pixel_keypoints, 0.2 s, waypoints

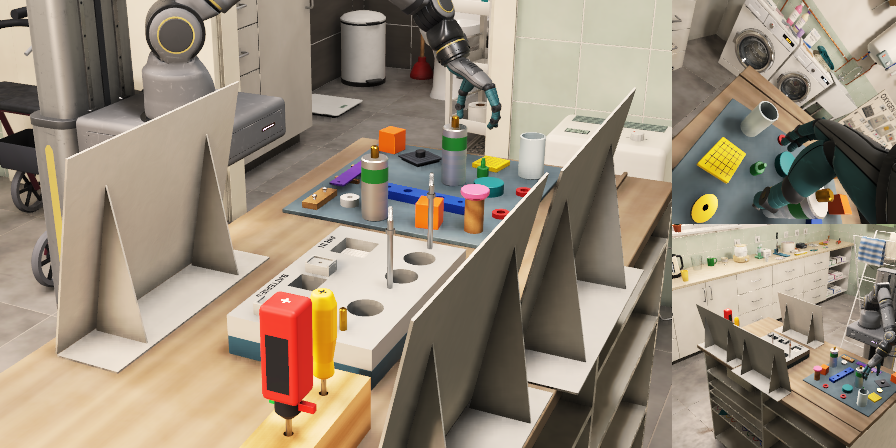R 267 -201 1930, 0 92 39, 70 28 -66, 67, tips 13 -1 104, 18 79 105, 3 79 105. Base. Camera 689, -1 -92 -39

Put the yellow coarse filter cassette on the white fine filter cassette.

R656295529633376527674390530t500500500i500500500m500500500 B500500500
